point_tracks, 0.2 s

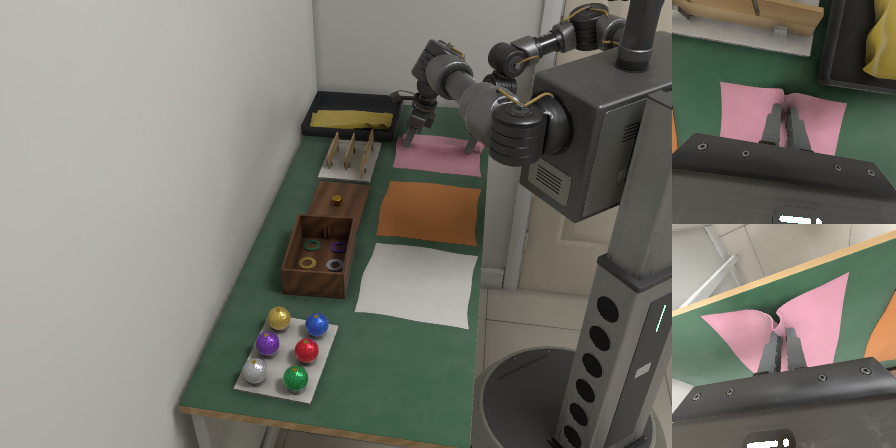R 385 -219 2040, -26 71 65, -28 59 -75, 10. L 212 -244 2084, -27 70 66, 28 -59 75, 10. Base. Camera 1120, -4 -79 -61
0: (484.9, 113.6, 1.962)
1: (469.0, 144.7, 2.051)
2: (467.6, 150.0, 2.029)
10: (420.9, 107.4, 2.005)
11: (407.9, 137.8, 2.095)
12: (405.7, 143.0, 2.073)
base: (0.000, 0.000, 0.000)

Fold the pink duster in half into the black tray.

0: (485.2, 109.8, 1.955)
1: (469.2, 141.5, 2.043)
2: (468.0, 146.1, 2.023)
10: (420.9, 103.7, 1.998)
11: (407.7, 134.8, 2.086)
12: (405.8, 139.2, 2.067)
